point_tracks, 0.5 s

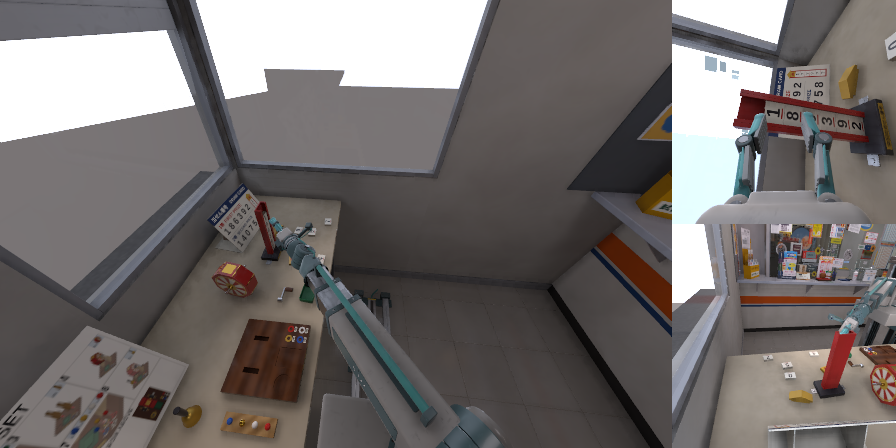R -242 7 911, -58 -46 67, 29 65 70, 45. Camera 1597, 0 -73 -68
0: (288.4, 239.9, 0.831)
1: (271.5, 219.4, 0.889)
2: (279.2, 229.7, 0.934)

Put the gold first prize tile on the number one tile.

0: (288.1, 244.1, 0.831)
1: (274.0, 225.5, 0.905)
2: (284.7, 234.3, 0.946)
